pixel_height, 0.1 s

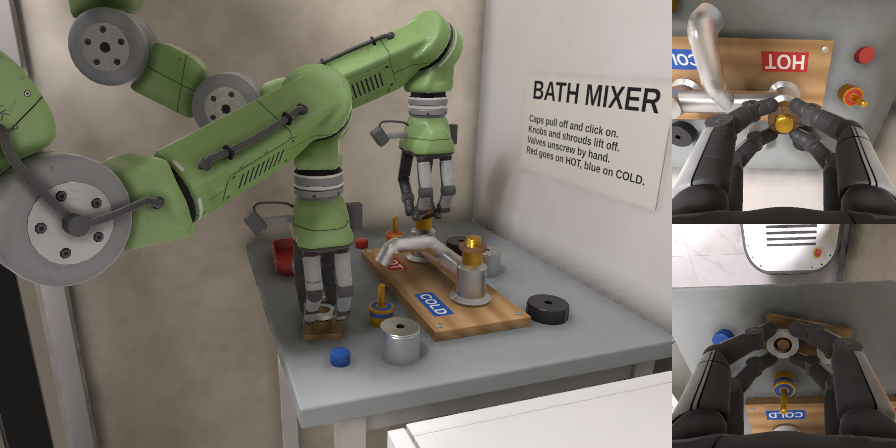R -24 309 615, 0 100 0, -26 0 97, 11, tips 19 -14 145, 18 13 145, -18 12 145, -18 -16 145. L 137 242 823, 0 100 0, -26 0 97, 11, tips 19 13 145, 18 -14 146, -18 -14 146, -18 14 146. Base. Camera 341, -1 30 95, 100 2 0

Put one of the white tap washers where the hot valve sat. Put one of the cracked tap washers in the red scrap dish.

R322287058500500500489t499506498i500490497m500491496r500511497 L423201113500500500489t499491497i500515494m500513494r500485494
